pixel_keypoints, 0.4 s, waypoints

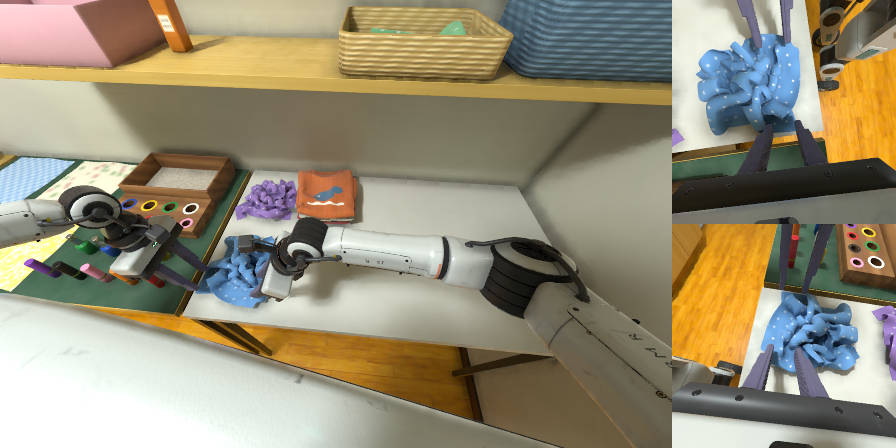R -188 147 548, -56 46 69, 10 -79 61, 38. L -349 133 562, 20 63 75, -11 78 -62, 41. Base. Head 14 52. Camera 1361, 0 -62 -79

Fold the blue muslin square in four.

R444573548 L332548550362600544373567541 B500500500
